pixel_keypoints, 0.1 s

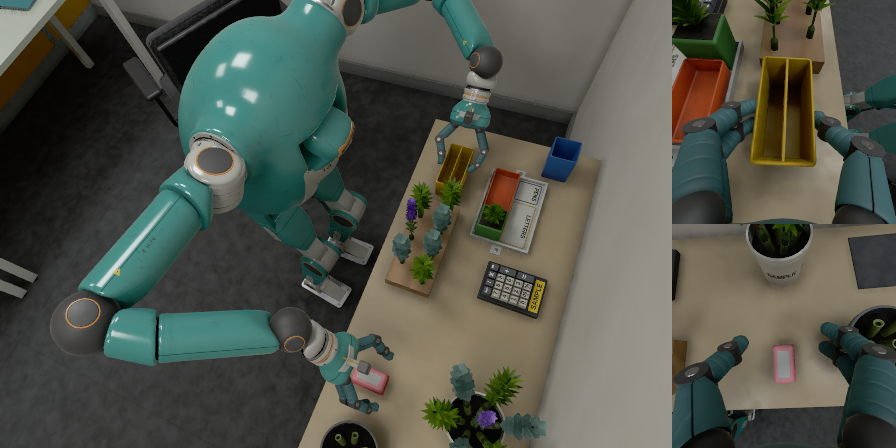R 79 295 890, 65 52 54, -40 85 -34, 80, tips 0 -49 145, 12 48 146, -12 48 146. L 296 -151 1144, -18 91 37, -91 -30 29, 56, tips 0 38 146, 12 -35 147, -12 -35 147. Base. Camera 1854, -14 -42 -89

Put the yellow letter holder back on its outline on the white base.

R499694500551690501529771499t500500500i500500500m500500500 L633333498607401497632411500t500493499i500505499m500505499 B500500500
